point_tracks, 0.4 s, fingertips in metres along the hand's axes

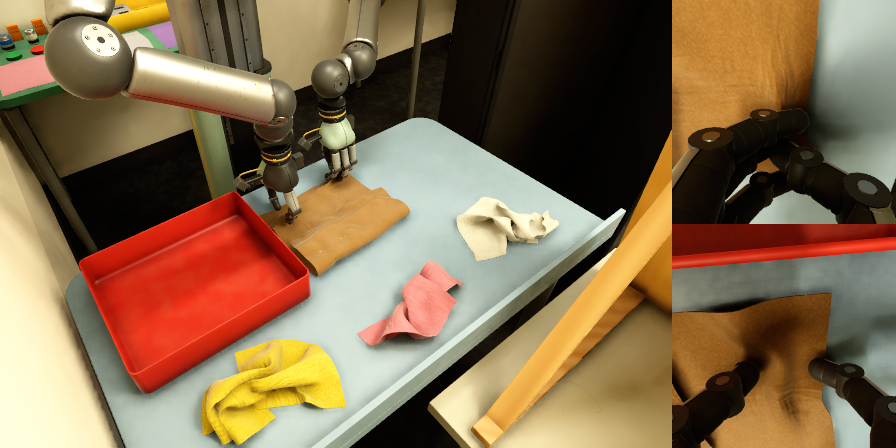R -117 -30 1019, 0 70 71, -60 -57 56, 33, tips 0 -26 145, 23 102 129, 0 24 147, -23 101 130. L 2 -123 1100, 6 75 66, -60 -50 63, 0, tips 0 -1 140, 23 6 142, 0 -10 149, -23 6 142. Base. Camera 714, -2 -71 -70
0: (277.1, 166.9, 0.933)
1: (288.7, 216.4, 1.004)
2: (275.9, 203.1, 1.034)
3 thumb: (0.000, -0.026, 0.145)
4 index: (0.023, 0.102, 0.129)
5 middle: (0.000, 0.024, 0.147)
6 ring: (-0.023, 0.101, 0.130)
10: (332.6, 126.7, 1.021)
11: (333.5, 169.4, 1.106)
12: (338.5, 173.1, 1.094)
13 thumb: (0.000, -0.001, 0.140)
14 index: (0.023, 0.006, 0.142)
15 middle: (0.000, -0.010, 0.149)
16 ring: (-0.023, 0.006, 0.142)
base: (0.000, 0.000, 0.000)

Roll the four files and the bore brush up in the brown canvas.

0: (277.2, 167.5, 0.934)
1: (287.0, 215.1, 1.009)
2: (277.3, 204.9, 1.032)
3 thumb: (0.000, -0.020, 0.145)
4 index: (0.023, 0.103, 0.130)
5 middle: (0.000, 0.016, 0.147)
6 ring: (-0.023, 0.104, 0.129)
10: (332.4, 126.6, 1.021)
11: (333.4, 169.3, 1.106)
12: (338.5, 173.0, 1.094)
13 thumb: (0.000, -0.011, 0.134)
14 index: (0.023, 0.007, 0.141)
15 middle: (0.000, 0.009, 0.141)
16 ring: (-0.023, 0.007, 0.141)
